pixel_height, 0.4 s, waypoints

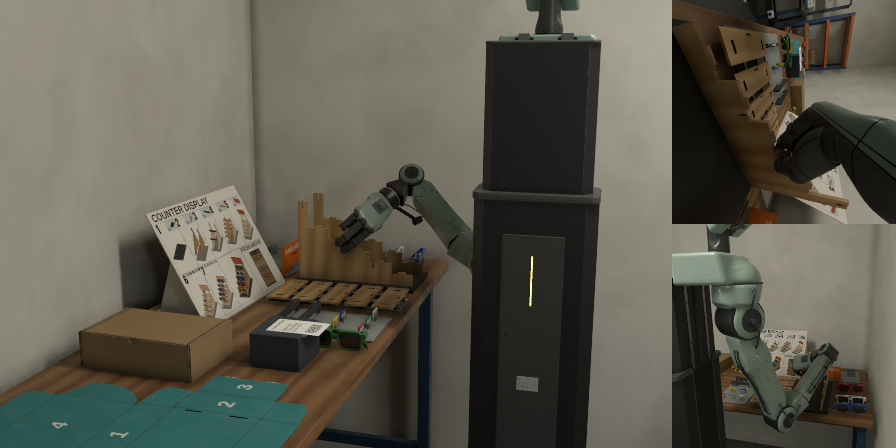R 16 544 2243, -73 67 15, -25 -6 -97, 0, tips 18 45 148, 30 65 150, 7 65 149, -14 52 67. Base. Camera 656, 0 21 98, 100 1 0

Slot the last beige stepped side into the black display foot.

R343244111500500500503t500499500i500501500m500501500r500500500
